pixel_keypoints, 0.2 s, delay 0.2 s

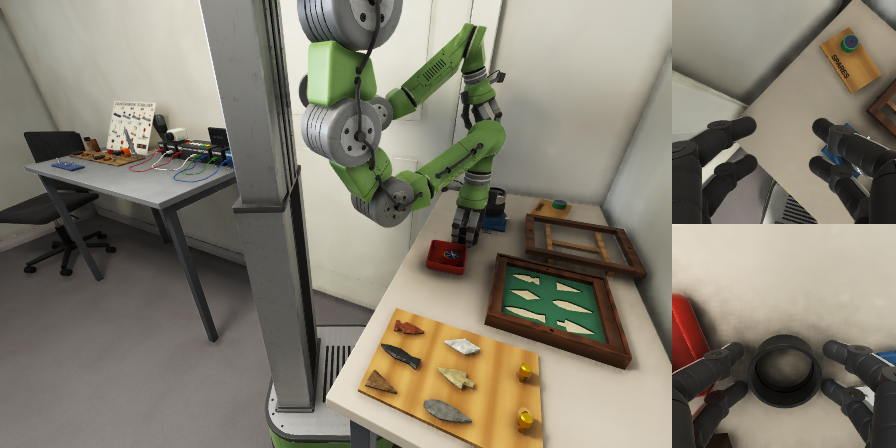R 355 27 822, 4 88 48, 58 -41 71, 63, tips 19 -39 147, 18 40 146, -18 40 146, -18 -40 147. L 458 -297 939, 40 75 52, 24 47 -85, 45, tips 18 31 146, 18 -31 146, -18 -31 147, -18 31 147. Base. Camera 459, -4 -87 -49

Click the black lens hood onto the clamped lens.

R636452500626520513631507488t500517497i500480497m500480497r500520497 L639300500653360496637353504t500500500i500500500m500501499r500499499 B500500500
